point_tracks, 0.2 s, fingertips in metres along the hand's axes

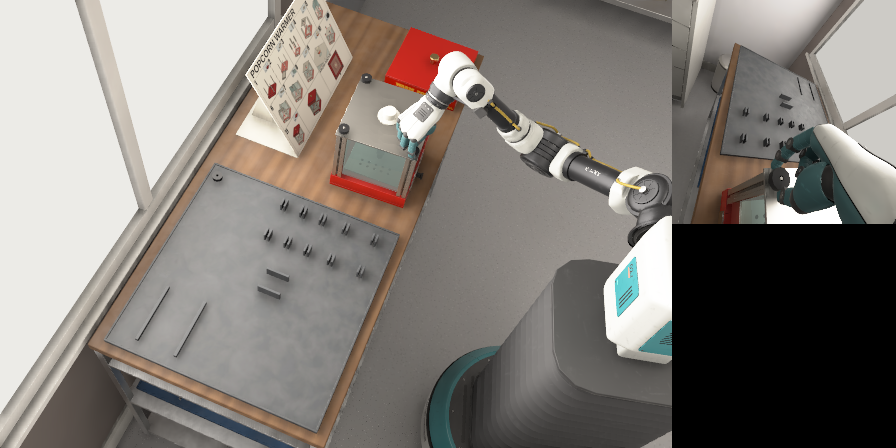R 189 -180 1697, -8 51 86, -76 53 -39, 5, tips 3 32 125, 27 60 126, 7 45 70, -10 42 62, -22 41 56. Base. Camera 1583, 8 -51 -86
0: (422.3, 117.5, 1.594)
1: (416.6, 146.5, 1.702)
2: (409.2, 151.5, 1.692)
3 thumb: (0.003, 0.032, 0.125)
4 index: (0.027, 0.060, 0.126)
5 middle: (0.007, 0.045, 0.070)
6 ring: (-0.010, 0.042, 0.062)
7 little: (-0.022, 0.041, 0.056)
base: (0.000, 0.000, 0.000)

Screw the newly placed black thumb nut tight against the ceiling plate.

0: (422.3, 117.6, 1.595)
1: (415.8, 147.1, 1.702)
2: (410.0, 151.1, 1.694)
3 thumb: (0.014, 0.039, 0.123)
4 index: (0.021, 0.053, 0.123)
5 middle: (0.007, 0.044, 0.070)
6 ring: (-0.010, 0.042, 0.061)
